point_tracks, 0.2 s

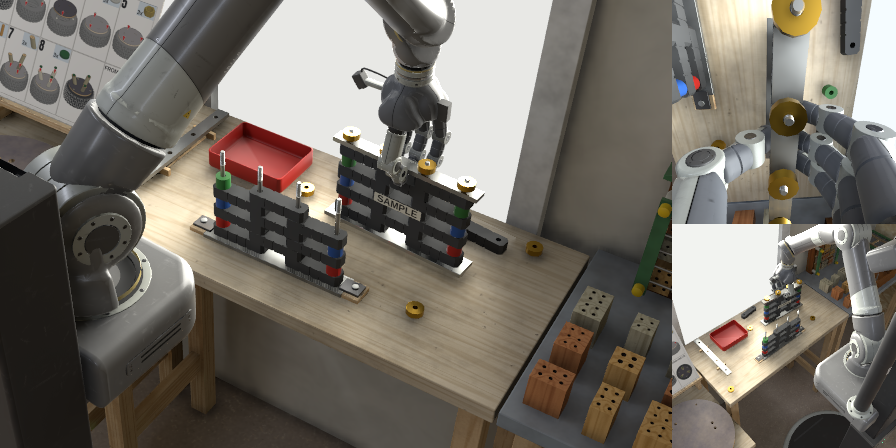R 113 -91 1655, -2 74 67, 56 -55 62, 10, tips 0 -19 175, 30 20 179, 0 14 177, -30 20 179. Base. Camera 1975, 6 -77 -63
0: (410.4, 105.5, 1.575)
1: (400.2, 171.1, 1.646)
2: (409.9, 161.6, 1.665)
3: (0.000, -0.019, 0.175)
4: (0.030, 0.020, 0.179)
5: (0.000, 0.014, 0.177)
6: (-0.030, 0.020, 0.179)
base: (0.000, 0.000, 0.000)

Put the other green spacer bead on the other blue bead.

0: (407.6, 105.9, 1.566)
1: (399.4, 169.9, 1.642)
2: (406.0, 163.3, 1.654)
3: (0.000, 0.001, 0.165)
4: (0.030, 0.006, 0.173)
5: (0.000, 0.005, 0.173)
6: (-0.030, 0.005, 0.173)
